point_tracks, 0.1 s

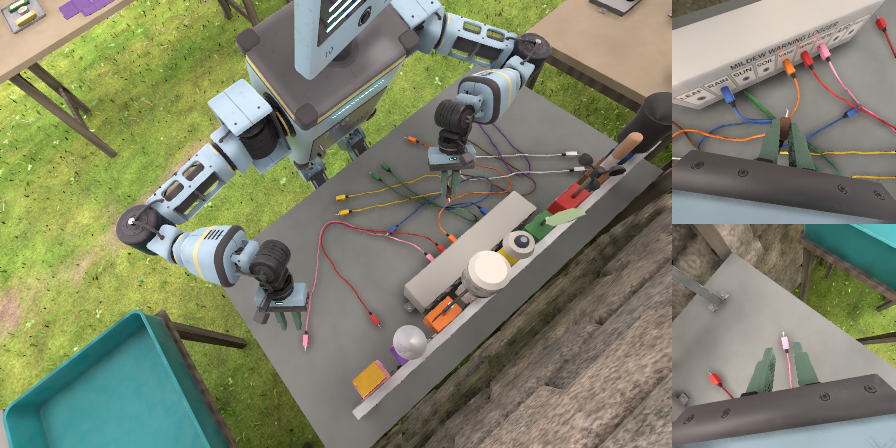R -109 244 834, 13 80 59, -99 5 14, 26. L 311 -94 945, 13 80 59, -99 4 15, 13. Base. Camera 972, -16 -40 -90
0: (279.1, 289.5, 0.763)
1: (299.4, 323.0, 0.831)
2: (281.2, 323.2, 0.838)
10: (450.8, 148.7, 0.875)
11: (441.5, 189.3, 0.948)
12: (453.8, 188.6, 0.943)
base: (0.000, 0.000, 0.000)

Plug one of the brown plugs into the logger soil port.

0: (278.9, 289.6, 0.763)
1: (299.2, 323.1, 0.831)
2: (281.0, 323.3, 0.837)
10: (444.5, 160.0, 0.863)
11: (445.8, 199.8, 0.932)
12: (452.7, 197.2, 0.932)
